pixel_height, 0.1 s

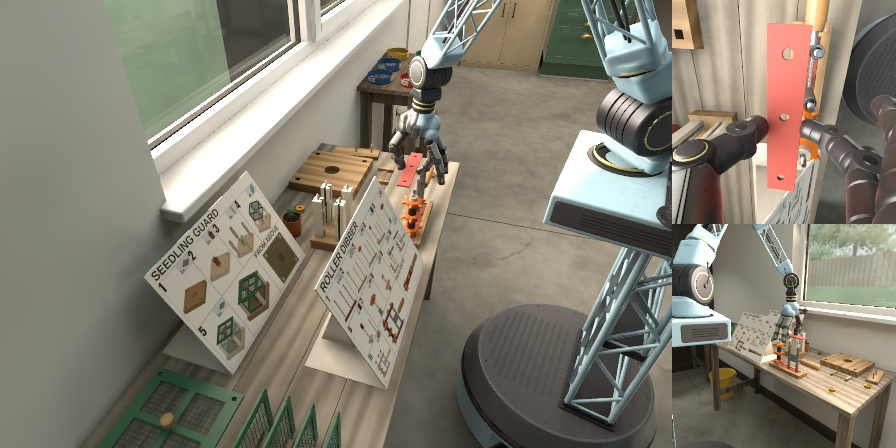R 200 667 1123, -9 100 3, 94 10 -34, 30, tips 0 -28 176, 30 95 176, 0 26 178, -30 95 176. Camera 877, -2 61 79, 100 3 0

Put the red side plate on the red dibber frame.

R412165210500500501486t500513496i500500500m500480493r500500500
